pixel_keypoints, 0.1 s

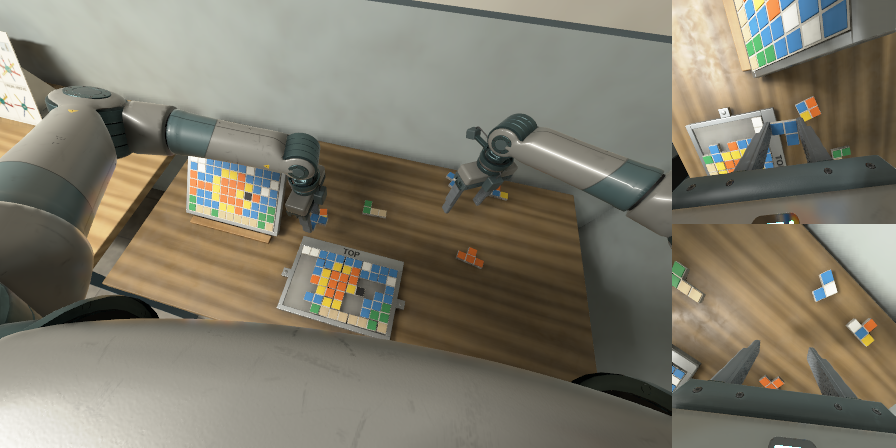R 362 -58 808, 0 48 88, 96 -24 13, 88. L -68 -12 775, 0 46 89, 32 -84 43, 48. Base. Head 9 62. Camera 770, 0 -47 -88

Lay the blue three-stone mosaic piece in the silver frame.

R667413526629453532663451515 L464499448473518453465546455 B500500500
